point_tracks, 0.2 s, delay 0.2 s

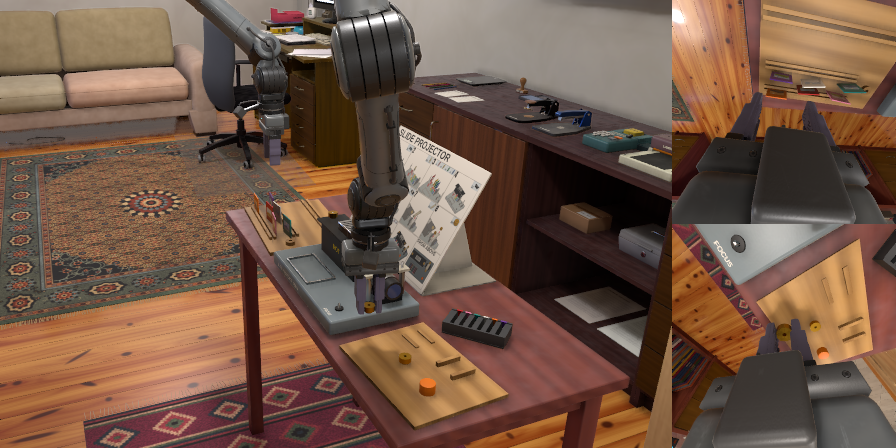R 60 147 1237, 0 92 38, 99 -5 13, 21. L -172 -181 1834, -1 92 39, 29 37 -88, 59. Base. Camera 718, 1 -92 -39
0: (369.4, 243.6, 1.190)
1: (356.8, 304.4, 1.234)
2: (379.0, 303.0, 1.239)
10: (270.0, 112.3, 1.787)
11: (274.3, 160.3, 1.799)
12: (268.3, 152.0, 1.868)
base: (0.000, 0.000, 0.000)

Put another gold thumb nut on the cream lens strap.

0: (370.1, 200.6, 1.259)
1: (363.6, 259.7, 1.302)
2: (373.4, 258.4, 1.308)
10: (269.9, 112.2, 1.787)
11: (274.3, 160.2, 1.799)
12: (268.2, 151.8, 1.869)
